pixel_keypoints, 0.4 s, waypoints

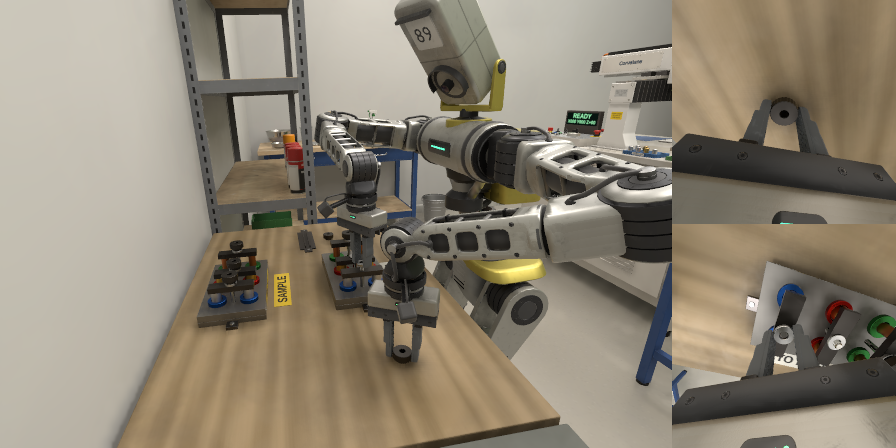R 58 79 801, 4 94 34, -63 -24 74, 24. L 116 221 623, 4 94 33, -93 -8 35, 33. Base. Camera 440, -4 -94 -33

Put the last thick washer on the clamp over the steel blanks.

R524481504528559515521554493 L566597500553683497577690502 B500500500
